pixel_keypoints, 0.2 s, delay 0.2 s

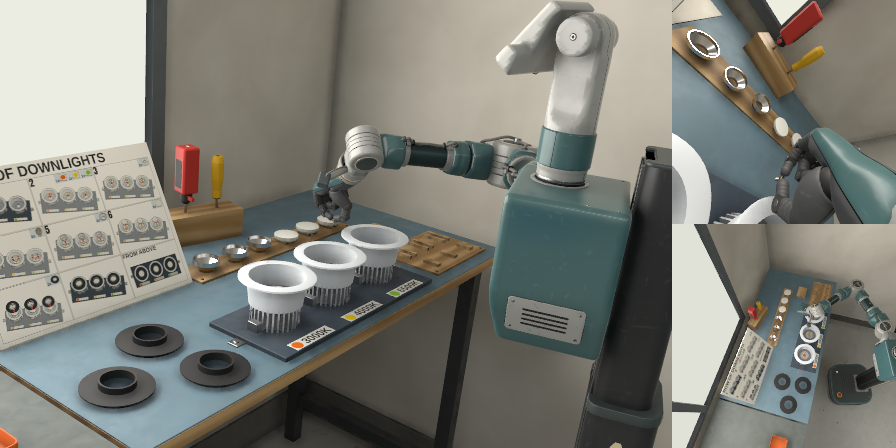R -3 -7 1687, 13 84 53, -71 -29 64, 0, tips 18 35 106, 19 54 108, 6 43 69, -10 41 62, -21 39 56. Base. Camera 664, 9 -94 -33

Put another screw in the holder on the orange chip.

R474435435485513439476509439t500503499i500499499m500500500r500500500l500500500 B500500500
